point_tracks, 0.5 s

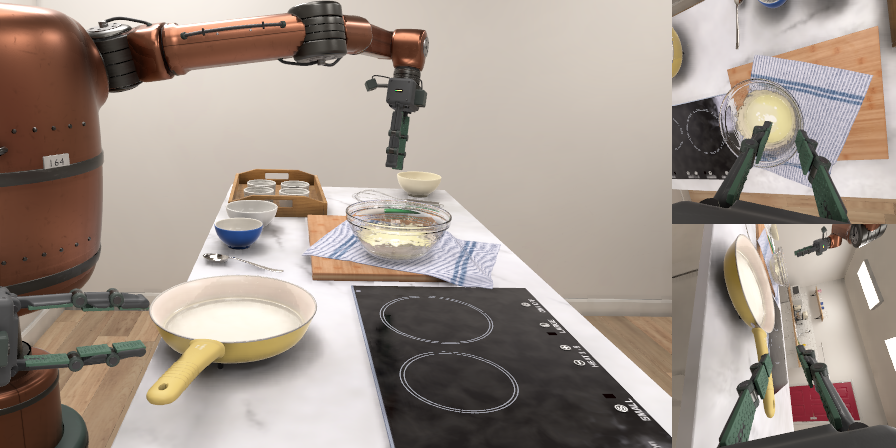R -249 121 713, 83 2 56, 12 -98 -14, 45. L 140 -152 1416, -13 99 5, 35 0 93, 44. Camera 450, 4 -96 -27
0: (11.2, 333.6, 0.646)
1: (123.7, 351.4, 0.718)
2: (127.4, 298.8, 0.709)
10: (401.4, 107.5, 1.411)
11: (397.9, 159.7, 1.446)
12: (390.7, 157.0, 1.387)

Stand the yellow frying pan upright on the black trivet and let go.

0: (8.7, 327.9, 0.643)
1: (122.0, 345.8, 0.715)
2: (125.5, 292.9, 0.706)
10: (401.5, 107.5, 1.410)
11: (398.0, 159.8, 1.446)
12: (390.9, 157.0, 1.386)
